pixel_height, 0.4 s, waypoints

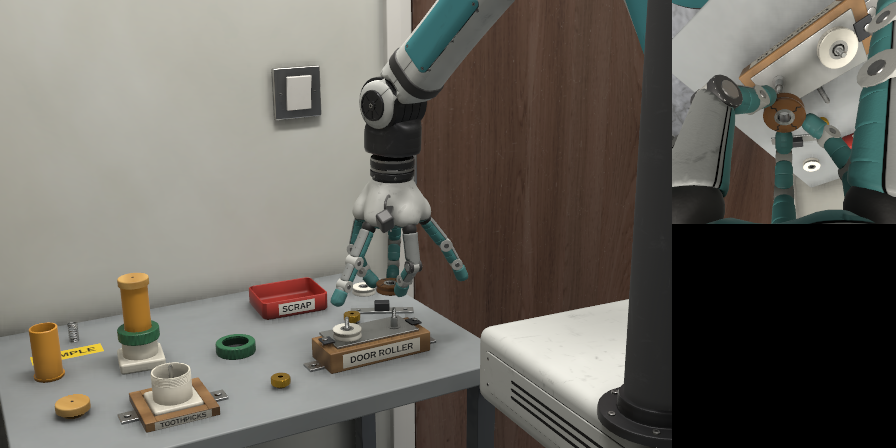R 64 398 1117, -2 100 3, -46 -4 89, 35, tips 0 -25 146, 100 -32 140, 15 21 146, -15 21 146, -97 -32 141. Base. Camera 499, -1 27 96, 100 3 0

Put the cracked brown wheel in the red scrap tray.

R346261112543461525486t500510495i494501503m494491496r506493496l506501503 B500500500
